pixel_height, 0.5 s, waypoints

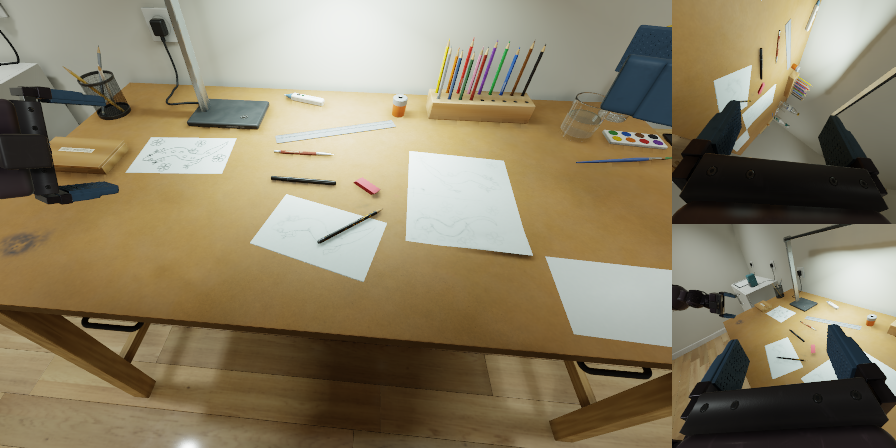R 252 108 273, -79 7 61, 61 5 79, 94. L -298 226 331, 54 45 71, 6 -86 51, 94. Camera 446, 0 75 67, 100 0 0

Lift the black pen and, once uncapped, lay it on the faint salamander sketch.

R526103277500484489500 L105145209468467450500
